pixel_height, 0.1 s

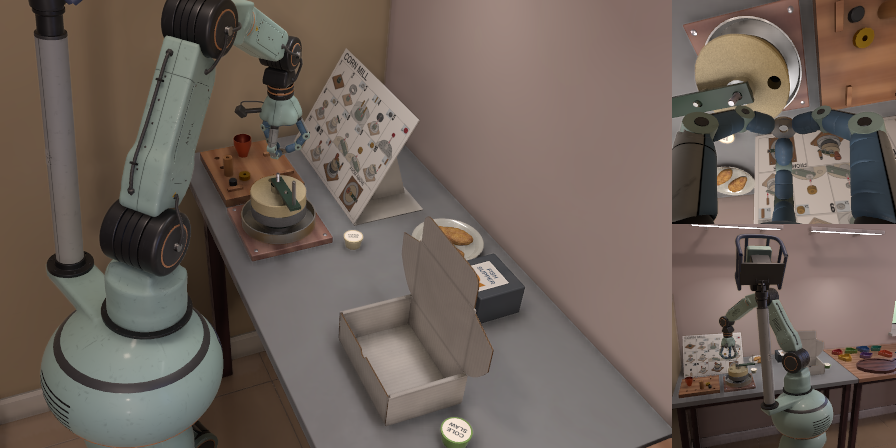R -97 905 1473, 0 100 0, 31 0 95, 20, tips 0 -19 132, 15 8 132, -15 8 132. Base. Camera 1082, 2 60 80, 100 -3 0

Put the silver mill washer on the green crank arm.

R279154188499519500485t500502499i496498498m504498498
